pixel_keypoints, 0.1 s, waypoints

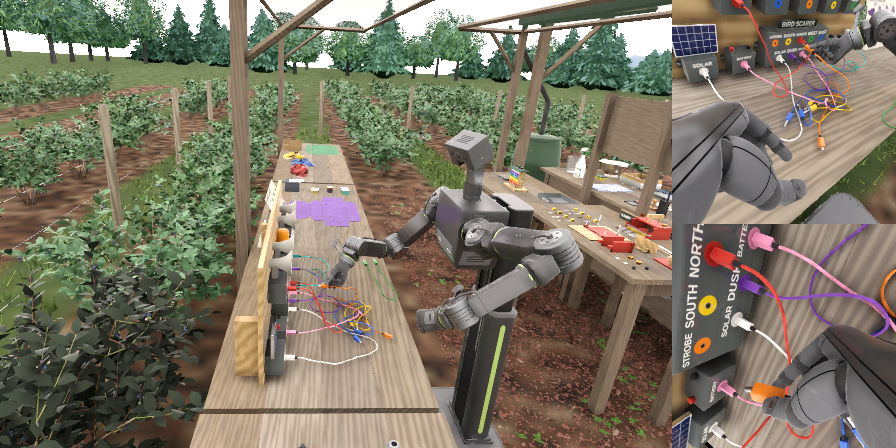R -37 231 1643, -44 43 -79, -30 76 58, 2, tips 14 27 105, 14 47 106, 5 38 53, -9 36 47, -18 35 43. L 282 291 1312, 28 39 88, 95 -2 -30, 11, tips 12 -23 105, 13 -56 105, 5 -37 62, -8 -34 56, -18 -33 50. Base. Camera 1739, 5 -93 -35

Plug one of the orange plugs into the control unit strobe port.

R494581483475603489476607485t501523491i504478490m500500500r500500500l501499501 L588629500595642501588642499t500500500i500501500m500500500r500500499l500500500 B500500500
